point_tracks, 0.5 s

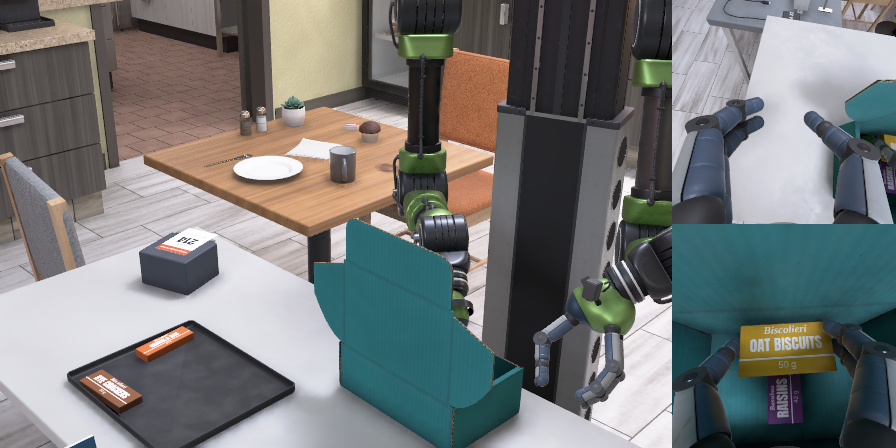R 112 239 1341, -50 86 -6, -68 -35 65, 90, tips 0 -54 146, 12 50 147, -12 57 146. L 300 211 1120, -48 85 -21, -74 -27 62, 44, tips 0 31 145, 12 -30 147, -12 -30 147. Base. Camera 825, -1 -92 -40
0: (443.9, 308.7, 1.348)
1: (432.7, 391.9, 1.305)
2: (381.2, 359.2, 1.377)
3: (0.000, -0.054, 0.146)
4: (0.012, 0.050, 0.147)
5: (-0.012, 0.057, 0.146)
10: (602.1, 303.8, 1.145)
11: (542.3, 374.3, 1.140)
12: (586.3, 393.0, 1.101)
13: (0.000, 0.031, 0.145)
14: (0.012, -0.030, 0.147)
15: (-0.012, -0.030, 0.147)
base: (0.000, 0.000, 0.000)

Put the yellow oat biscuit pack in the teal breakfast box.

0: (443.9, 311.3, 1.350)
1: (435.8, 396.4, 1.303)
2: (378.5, 359.9, 1.383)
3: (0.000, -0.061, 0.145)
4: (0.012, 0.059, 0.147)
5: (-0.012, 0.064, 0.146)
10: (602.0, 303.6, 1.145)
11: (542.1, 374.1, 1.140)
12: (586.5, 392.9, 1.100)
